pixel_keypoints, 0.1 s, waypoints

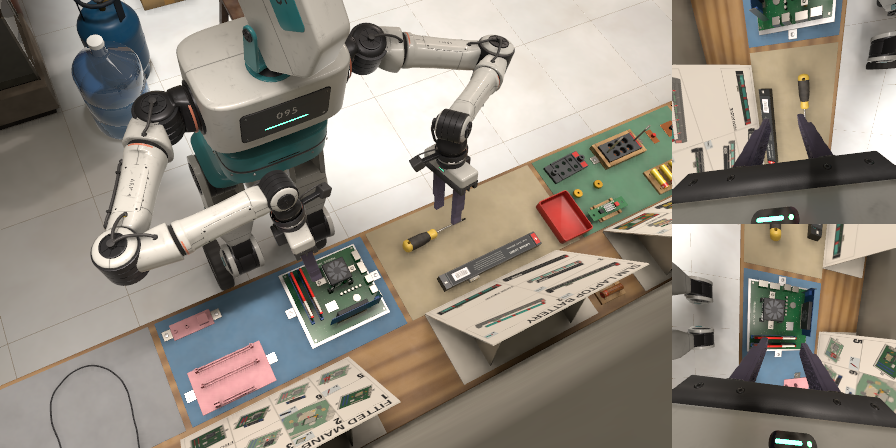R -58 89 1233, 19 59 79, 38 70 -61, 60. L 267 -31 1321, 11 65 75, -53 -60 60, 50. Base. Camera 1335, 9 -42 -90

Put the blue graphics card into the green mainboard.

R461512499467539499481578499 L612425500 B500500500
